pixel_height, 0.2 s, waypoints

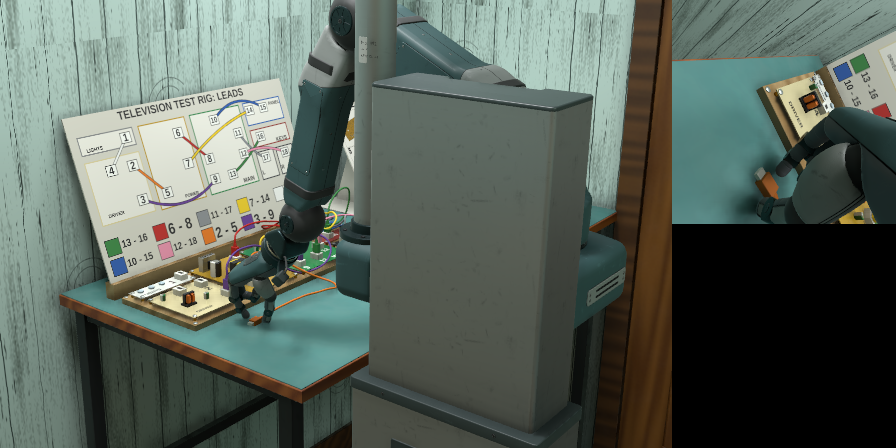R -142 680 1562, 11 97 23, -91 0 41, 14, tips 15 27 124, 15 68 125, 7 43 73. Base. Camera 698, 0 31 95, 100 0 0

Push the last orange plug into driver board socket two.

R255300044500500500493t501509499i500493499m500500500
